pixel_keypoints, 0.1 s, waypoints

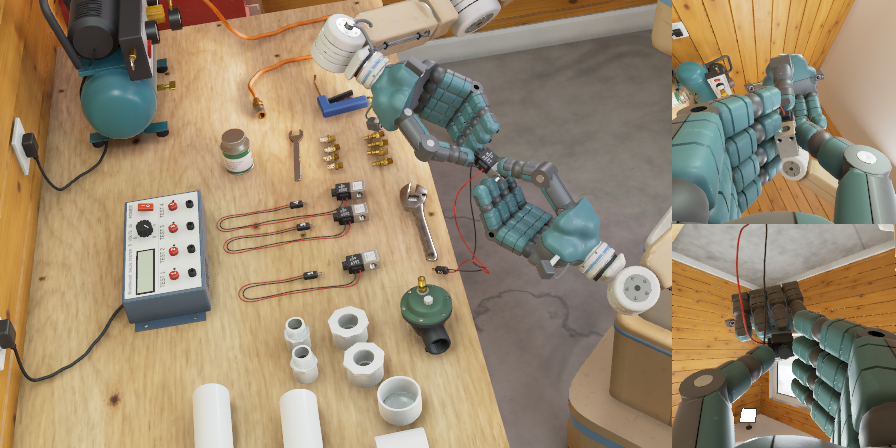R 212 -128 1774, 78 62 -6, 54 -63 56, 19, tips 0 -24 180, 43 21 184, 14 21 184, -14 21 184, -43 21 184. L 266 -69 1761, -74 -65 18, 38 -62 -69, 12, tips 0 24 179, 43 -14 183, 14 -14 183, -14 -14 183, -43 -14 183. Camera 2359, -11 -72 -69

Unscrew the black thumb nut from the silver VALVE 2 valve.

R570315506623392508636367495t500501500i500501500m500501500r500501500l500501500 L722507500667427503662440498t500478492i500511495m500514493r500516492l500510496
